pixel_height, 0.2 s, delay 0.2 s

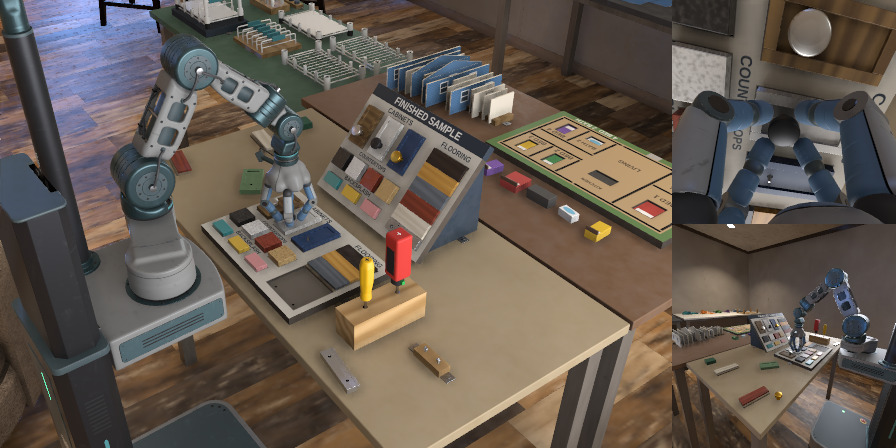R -129 1084 1566, 0 100 0, 100 0 3, 35, tips 0 -27 158, 27 0 158, 0 27 157, -27 0 157. Base. Camera 1137, -1 58 82, 100 1 0

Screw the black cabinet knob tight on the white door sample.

R289214053500388500500t500500500i500500500m500500500r500500500 B500500500
